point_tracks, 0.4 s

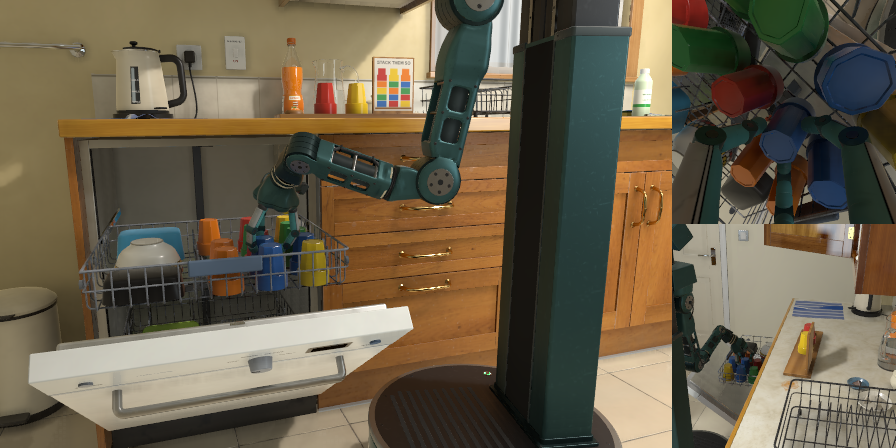R -155 41 1104, -27 90 35, 44 43 -79, 49, tips 0 -32 153, 28 16 153, -29 17 153. Base. Camera 890, -1 -98 -19
0: (276.7, 191.5, 1.062)
1: (259.1, 234.9, 1.131)
2: (269.2, 249.4, 1.077)
3: (0.000, -0.032, 0.153)
4: (0.028, 0.016, 0.153)
5: (-0.029, 0.017, 0.153)
base: (0.000, 0.000, 0.000)

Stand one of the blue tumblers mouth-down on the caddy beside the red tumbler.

0: (276.5, 190.0, 1.061)
1: (260.2, 235.3, 1.123)
2: (267.8, 246.1, 1.083)
3: (0.000, -0.021, 0.149)
4: (0.013, 0.007, 0.147)
5: (-0.013, 0.008, 0.147)
base: (0.000, 0.000, -0.001)
